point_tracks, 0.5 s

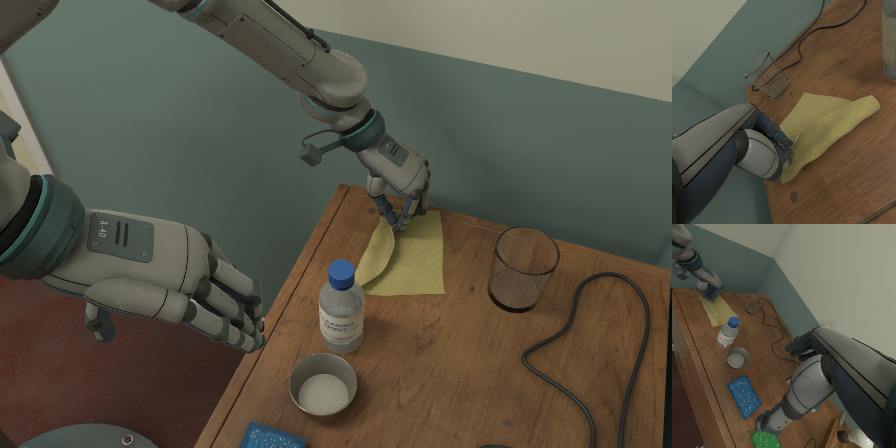R -122 74 497, 1 67 74, 99 -12 10, 93, tips 15 -10 122, 21 103 119, 4 105 123, -13 105 119, -28 101 98. L 87 -7 926, 1 67 74, -90 -31 29, 0, tips 16 -45 119, 22 -59 122, 4 -55 121, -12 -54 120, -27 -56 107. Camera 709, -1 -67 -74
0: (143.7, 213.6, 0.408)
1: (105.0, 327.5, 0.491)
2: (251.1, 308.7, 0.502)
3: (0.015, -0.010, 0.122)
4: (0.021, 0.103, 0.119)
5: (0.004, 0.105, 0.123)
6: (-0.013, 0.105, 0.119)
7: (-0.028, 0.101, 0.098)
10: (399.5, 157.2, 0.836)
11: (388.0, 216.4, 0.929)
12: (400.8, 220.6, 0.923)
13: (0.016, -0.045, 0.119)
14: (0.022, -0.059, 0.122)
15: (0.004, -0.055, 0.121)
16: (-0.012, -0.054, 0.120)
17: (-0.027, -0.056, 0.107)

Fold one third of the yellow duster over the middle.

0: (143.3, 213.5, 0.408)
1: (104.7, 327.3, 0.491)
2: (250.8, 308.5, 0.502)
10: (395.8, 148.1, 0.850)
11: (385.0, 207.9, 0.941)
12: (398.3, 211.1, 0.936)
13: (0.017, -0.053, 0.115)
14: (0.021, -0.049, 0.119)
15: (0.004, -0.054, 0.121)
17: (-0.027, -0.056, 0.108)
